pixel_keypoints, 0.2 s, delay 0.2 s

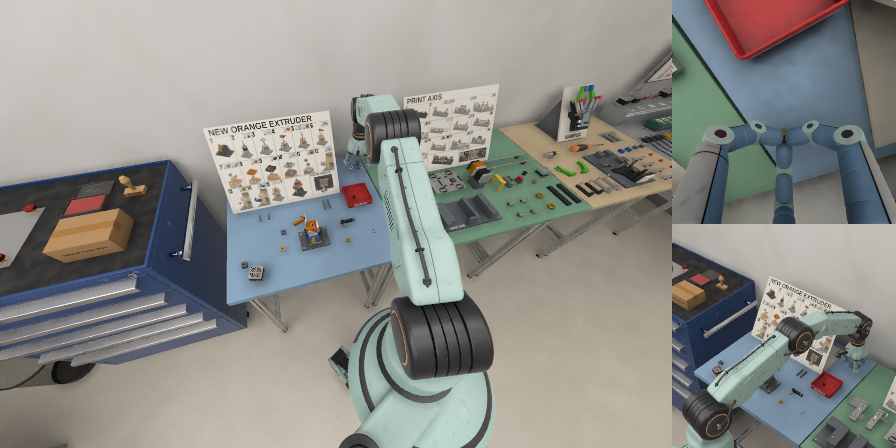R 91 -243 960, 0 57 82, -77 -52 36, 5, tips 0 -10 133, 9 5 133, -10 6 133. Base. Camera 678, 0 -58 -82

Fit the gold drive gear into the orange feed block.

R522378418521418429519416424t500501499i498499498m502499499 B500500500
